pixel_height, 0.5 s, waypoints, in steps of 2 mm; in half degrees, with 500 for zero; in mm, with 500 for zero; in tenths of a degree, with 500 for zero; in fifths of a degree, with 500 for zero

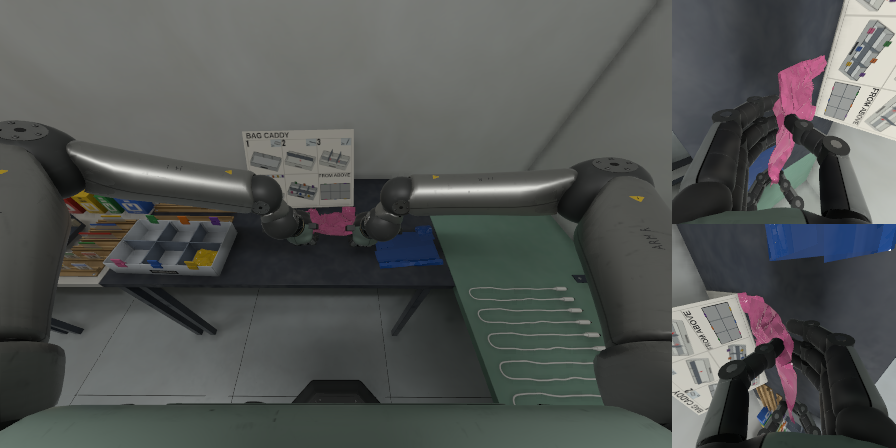R 68 553 449, -13 81 57, 0 57 -82, 0, tips 0 -8 145, 23 11 147, 0 8 146, -23 10 146. L -86 546 450, 14 81 57, 0 -57 82, 0, tips 0 9 145, 23 -13 147, 0 -8 146, -23 -10 147. Base. Head 0 49. Camera 1431, 0 75 66, 100 0 0

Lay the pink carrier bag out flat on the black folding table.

R356259406511500500500t500501500i500499499m500496498r500500500 L308258410512500500500t500500500i500501500m500501499r500500500 B500500500
